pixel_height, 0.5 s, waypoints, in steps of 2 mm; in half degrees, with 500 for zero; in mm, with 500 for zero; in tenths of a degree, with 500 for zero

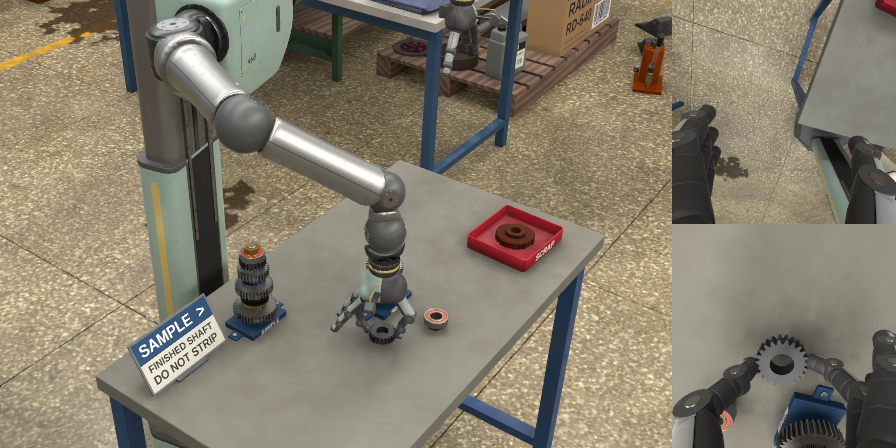R 91 1193 1405, 0 100 1, -96 0 27, 45, tips 0 -34 145, 23 89 140, 0 28 146, -23 89 140. L 300 943 2131, 0 100 0, -43 0 -91, 126, tips 0 76 145, 23 -74 147, 0 -74 147, -23 -74 147. Base. Camera 2048, 0 56 83, 100 0 0

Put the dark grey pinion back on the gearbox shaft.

R383282481500497500485t500526492i500494504m500462484r500494503 L456058553 B500500500
